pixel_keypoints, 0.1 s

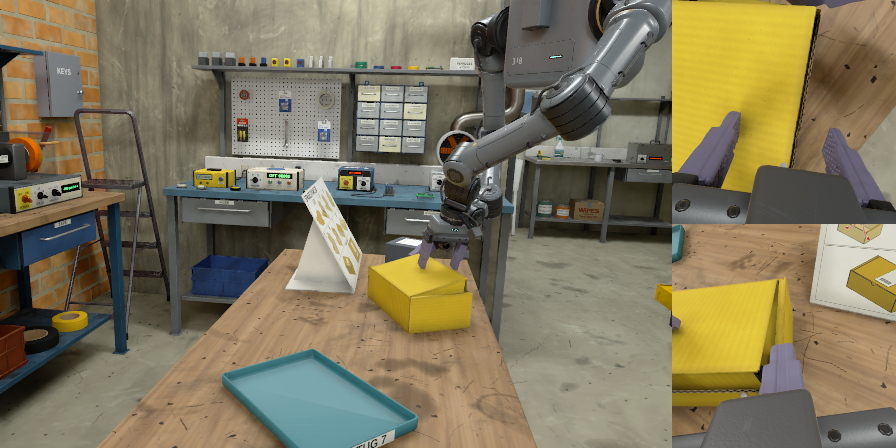R 216 89 1481, -79 55 -27, -43 -18 88, 0. L 258 98 1361, -19 89 42, 95 6 30, 80. Base. Camera 482, 3 -98 -20

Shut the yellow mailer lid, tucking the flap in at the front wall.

R610514503581552501575549506 L612495498612560499578555494 B500500500
